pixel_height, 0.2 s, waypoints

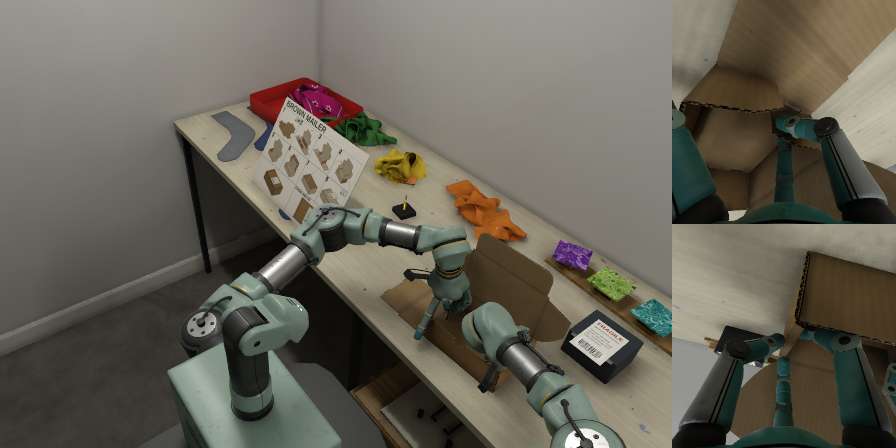R 421 916 672, 51 80 31, -39 -11 91, 27, tips 0 -7 146, 24 7 146, -28 15 148. L 303 945 842, 17 98 12, -29 -7 96, 75, tips 0 -2 140, 103 -60 121, -14 -7 146. Base. Camera 984, 2 63 77, 100 -3 0

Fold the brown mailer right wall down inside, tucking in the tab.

R516362057498500502485t500505498i494499499m505498499 L446307034500500500501t500485488i498502503m514514491 B500500500
